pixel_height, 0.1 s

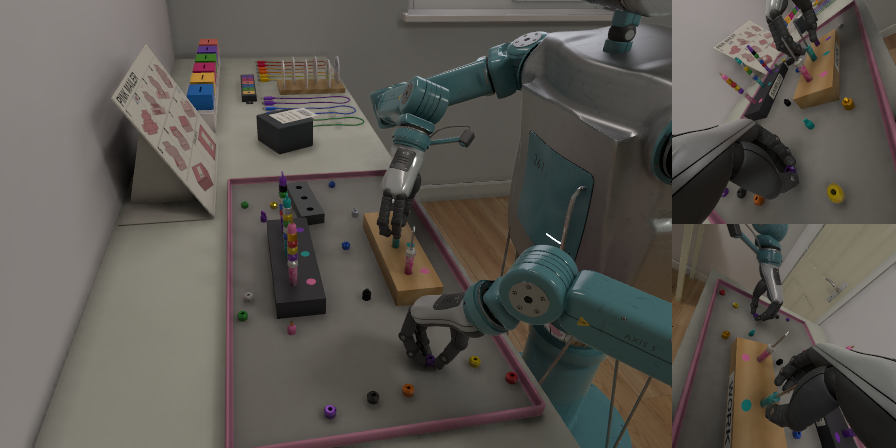R 121 464 729, 0 100 0, -50 0 -87, 27, tips 15 26 124, 24 67 125, 6 68 125. L 150 526 482, 0 100 0, 82 0 -57, 7, tips 16 -37 124, 24 -59 125, 6 -59 125. Base. Camera 547, 1 54 84, 100 -3 0

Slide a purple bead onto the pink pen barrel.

R398208116500502500501t500500500i500500500m500500500 L432356022500500500493t500494498i499504499m500504498
